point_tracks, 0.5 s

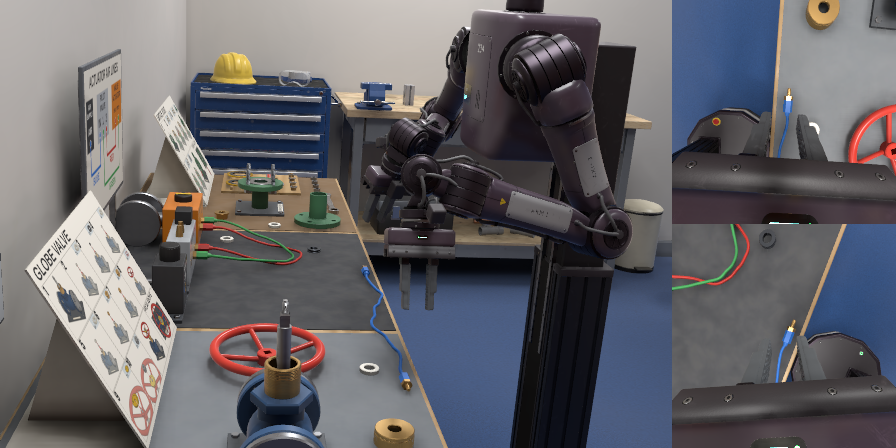R 87 -18 1842, -33 81 49, 85 2 53, 29. L 134 129 1337, -4 100 -3, -99 -4 -10, 29. Base. Camera 627, 5 -96 -28
0: (392.6, 170.8, 1.783)
1: (364.6, 214.9, 1.829)
2: (382.4, 215.4, 1.855)
10: (418.8, 228.5, 1.341)
11: (401.8, 301.0, 1.335)
12: (431.0, 301.8, 1.340)
base: (0.000, 0.000, 0.000)

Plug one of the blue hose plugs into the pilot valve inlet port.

0: (384.8, 183.7, 1.784)
1: (360.9, 227.6, 1.840)
2: (380.7, 228.2, 1.857)
10: (415.1, 247.0, 1.344)
11: (398.2, 319.4, 1.338)
12: (427.4, 320.2, 1.343)
